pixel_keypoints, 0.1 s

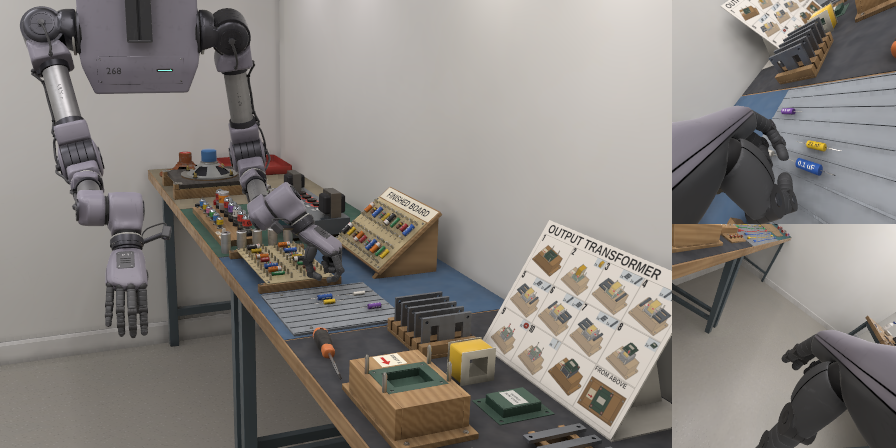R -391 187 1616, -2 96 26, 24 26 -94, 96, tips 15 -12 123, 26 105 124, 5 106 125, -16 106 122, -40 102 103. L -27 141 1998, 2 97 24, -94 -6 33, 5, tips 15 -32 108, 22 -61 110, 5 -43 74, -11 -40 66, -27 -38 59. Base. Camera 1516, 1 -96 -27

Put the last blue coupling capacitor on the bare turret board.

R300553500 L488522495482592497495594496t500505500i500495500m500500500r500500500l500500500 B500500500
